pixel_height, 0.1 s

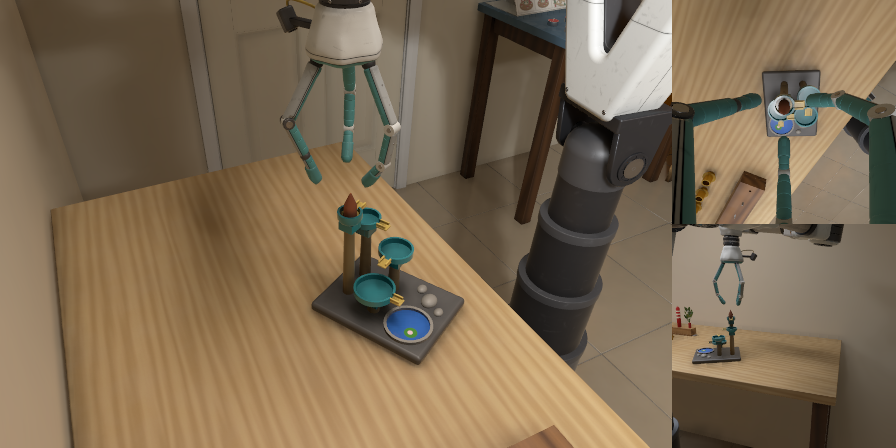R 8 366 596, 0 100 0, 92 0 39, 58, tips 0 -36 200, 30 18 200, -30 18 200. Base. Camera 588, 0 61 80, 100 0 0

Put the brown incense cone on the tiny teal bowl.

R310136245500500500529t500485500i514508500m487508500 B500500500
